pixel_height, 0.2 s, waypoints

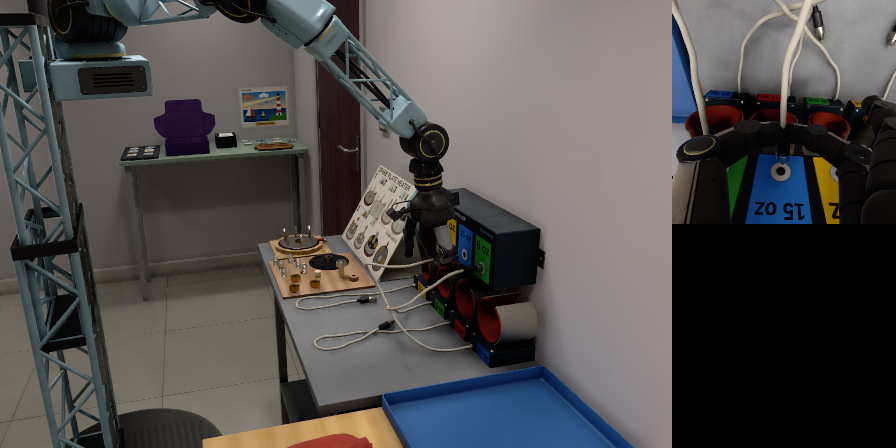R 215 495 1211, 14 99 4, -28 0 96, 0, tips 0 -12 157, 30 94 176, 0 7 160, -30 94 177. Camera 668, -1 32 95, 100 2 0

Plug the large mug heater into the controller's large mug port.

R437259174t500507496i500500501m500487492r500499500
